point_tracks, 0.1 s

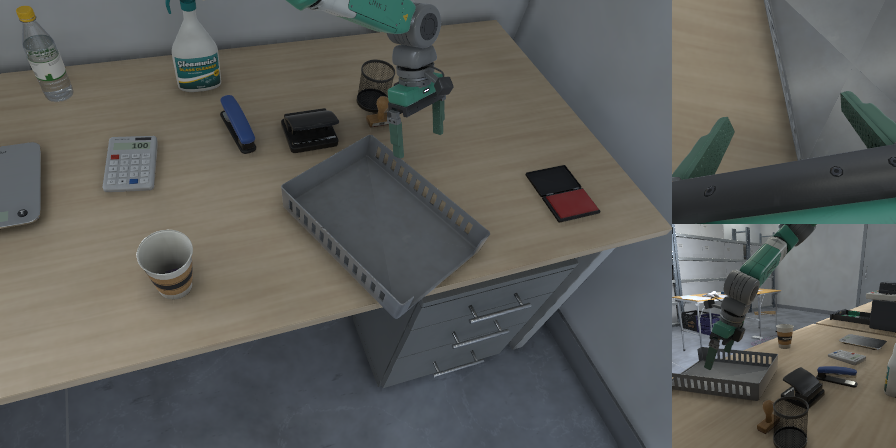R 166 -170 1031, 14 81 57, -74 46 -49, 110. Camera 849, 9 -59 -80
0: (414.9, 80.4, 0.963)
1: (438.6, 126.3, 1.063)
2: (395.8, 151.2, 0.999)

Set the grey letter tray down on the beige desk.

0: (414.9, 77.0, 0.959)
1: (438.4, 123.5, 1.059)
2: (395.5, 148.2, 0.996)
